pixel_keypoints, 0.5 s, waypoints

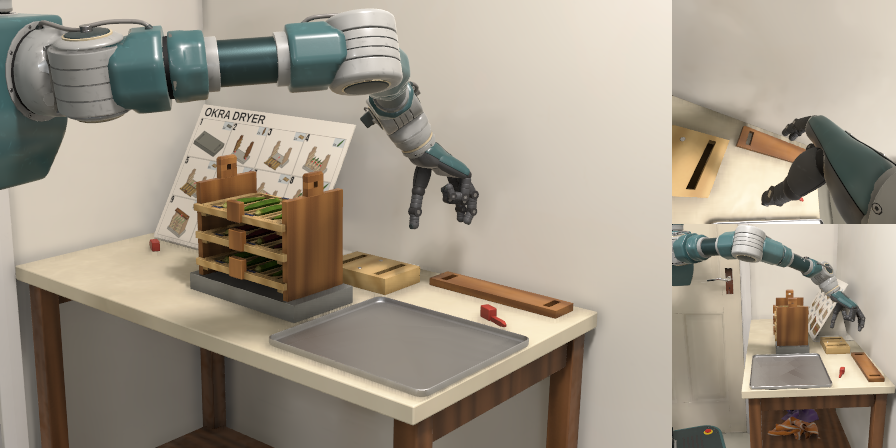R 176 -10 1739, 0 98 18, 86 -10 50, 89, tips 15 -5 125, 23 98 125, 6 99 126, -10 40 66, -22 39 60. Base. Camera 1342, 0 -97 -25

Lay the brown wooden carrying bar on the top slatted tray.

R659459496636573494675551508t500499499i500500500m501502499r500500500l500500500 B499500499
